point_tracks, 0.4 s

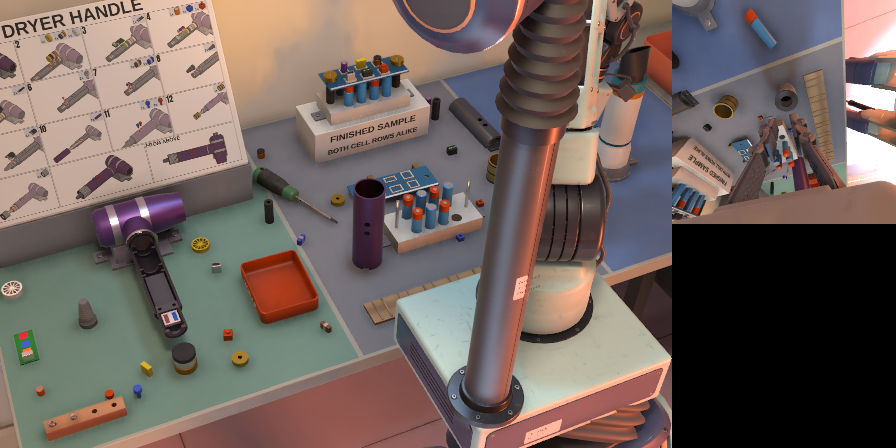R 327 -93 1556, -26 76 59, 33 65 -68, 23. Base. Camera 1125, 0 -73 -68
0: (565.5, 105.0, 1.484)
1: (529.4, 158.3, 1.570)
2: (541.9, 174.3, 1.541)
base: (0.000, 0.000, 0.000)

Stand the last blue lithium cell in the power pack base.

0: (573.9, 106.2, 1.485)
1: (552.2, 158.3, 1.580)
2: (568.3, 173.2, 1.552)
